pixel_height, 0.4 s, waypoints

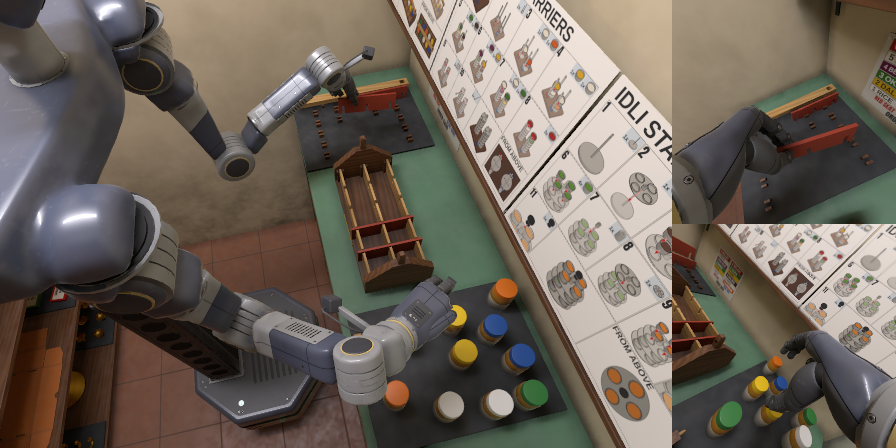R 118 701 253, 27 93 26, 67 -37 64, 71, tips 15 4 125, 23 90 126, 6 90 125, -10 40 66, -21 39 60. L 2 779 890, 35 94 0, 19 -7 -98, 1, tips 15 -37 124, 24 -52 126, 6 -54 125, -10 -40 58, -21 -41 53. Base. Camera 944, -5 85 52, 100 6 0

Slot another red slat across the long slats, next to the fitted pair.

R425306242500500500501t500499500i500500500m500500500r499500500l500500500 L345110205488505488499t502486495i498508497m500505497r499498498l500499497 B500500500
